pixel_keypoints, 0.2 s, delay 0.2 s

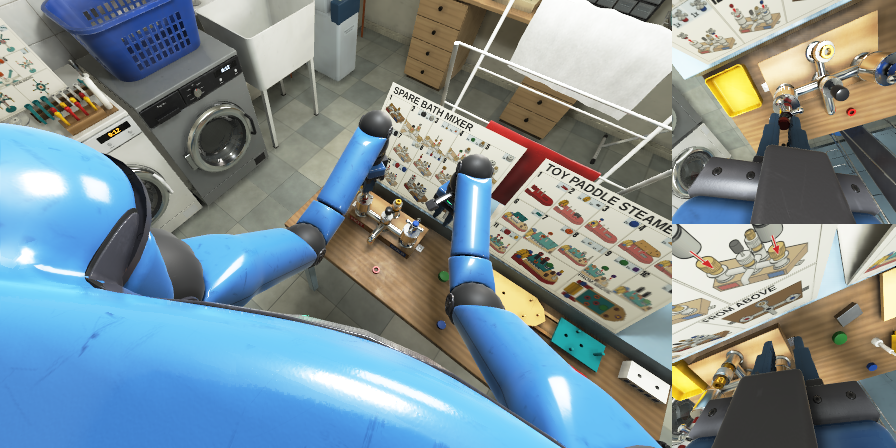R 325 -20 849, 0 47 88, 60 70 -38, 28. L 92 -118 840, 0 47 88, 31 84 -45, 17. Base. Camera 868, 0 -47 -88

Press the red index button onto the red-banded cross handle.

R620456500 L535401502531446504528435499 B500500500
